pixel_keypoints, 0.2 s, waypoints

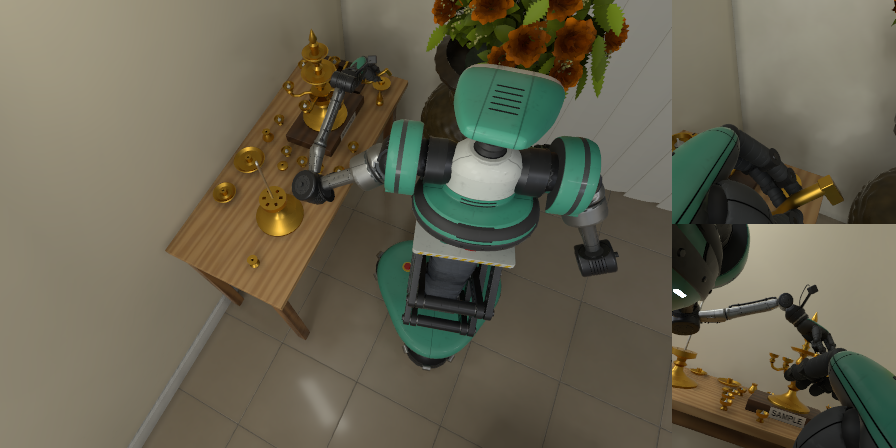R 494 -202 1330, -75 33 57, -62 -63 -46, 96, tips 15 -12 123, 21 106 124, 4 106 125, -13 107 122, -28 104 102. L 140 -505 1399, 67 11 73, 23 91 -34, 5, tips 15 -35 124, 24 -55 125, 6 -56 125, -10 -43 56, -22 -42 51. Base. Camera 2022, -9 -44 -89

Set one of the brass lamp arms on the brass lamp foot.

R688382500658424500642387500 L506272485531298486530292483t502482493i498509497m500509496r500500500l501501501 B500500500
